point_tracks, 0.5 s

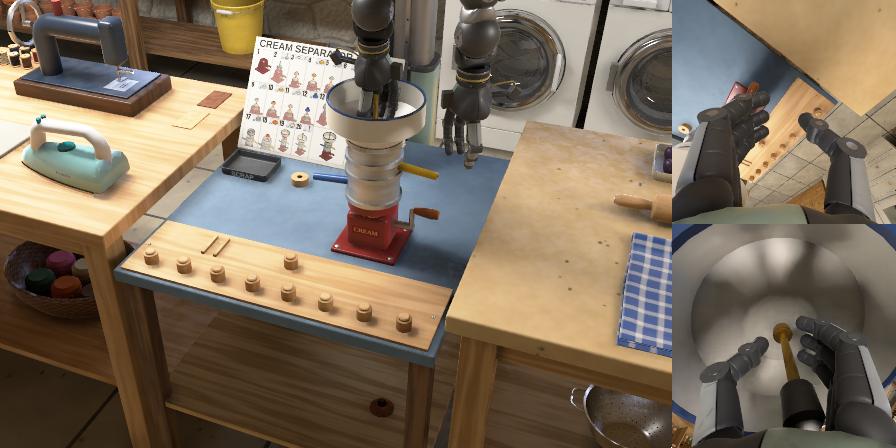R 79 -216 1519, 6 74 67, 45 -62 65, 37, tips 0 -27 145, 23 22 146, 0 27 147, -23 23 147. L 244 -135 1424, 1 81 59, 15 58 -80, 34, tips 0 26 145, 23 -25 147, 0 -25 147, -23 -25 147. Base. Camera 1010, -1 -82 -58
0: (373.0, 63.7, 1.439)
1: (368.4, 123.6, 1.500)
2: (380.0, 108.9, 1.537)
3: (0.000, -0.027, 0.145)
4: (0.023, 0.022, 0.146)
5: (0.000, 0.027, 0.147)
6: (-0.023, 0.023, 0.147)
10: (470.0, 94.3, 1.353)
11: (468.2, 159.2, 1.402)
12: (460.0, 145.0, 1.445)
13: (0.000, 0.026, 0.145)
14: (0.023, -0.025, 0.147)
15: (0.000, -0.025, 0.147)
16: (-0.023, -0.025, 0.147)
base: (0.000, 0.000, 0.000)

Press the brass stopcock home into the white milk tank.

0: (373.9, 35.7, 1.407)
1: (369.1, 98.0, 1.468)
2: (381.0, 83.6, 1.505)
3: (0.000, -0.028, 0.144)
4: (0.023, 0.026, 0.146)
6: (-0.023, 0.026, 0.147)
10: (470.2, 94.3, 1.353)
11: (468.4, 159.2, 1.402)
12: (460.2, 145.0, 1.445)
15: (0.000, -0.026, 0.147)
16: (-0.023, -0.025, 0.146)
